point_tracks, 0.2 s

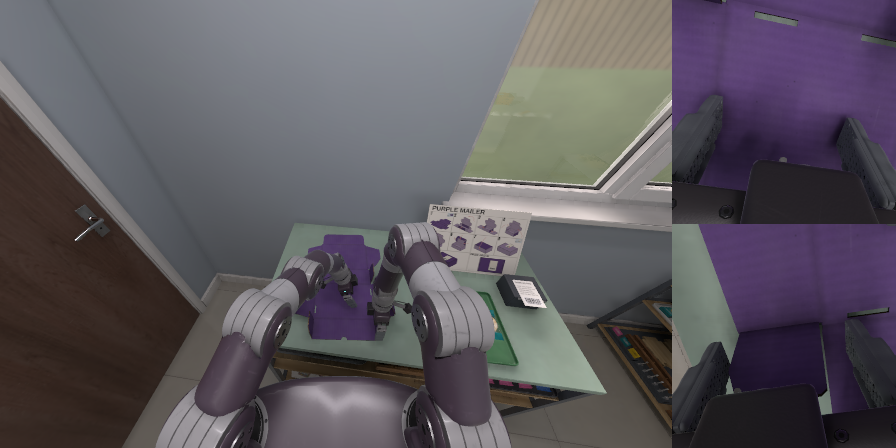R 154 371 835, 0 79 61, 4 -61 79, 94. L 71 294 948, 35 69 64, -2 69 -73, 94. Base. Camera 882, 0 -73 -68
0: (380.4, 304.1, 0.762)
1: (378.1, 338.0, 0.790)
2: (374.7, 308.6, 0.881)
10: (342.6, 277.5, 0.871)
11: (352.4, 305.4, 0.906)
12: (351.3, 280.8, 0.989)
base: (0.000, 0.000, 0.000)

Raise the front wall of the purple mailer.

0: (380.3, 301.0, 0.771)
1: (378.1, 334.7, 0.799)
2: (374.7, 305.9, 0.889)
10: (342.4, 278.6, 0.877)
11: (352.1, 306.2, 0.913)
12: (351.1, 281.7, 0.996)
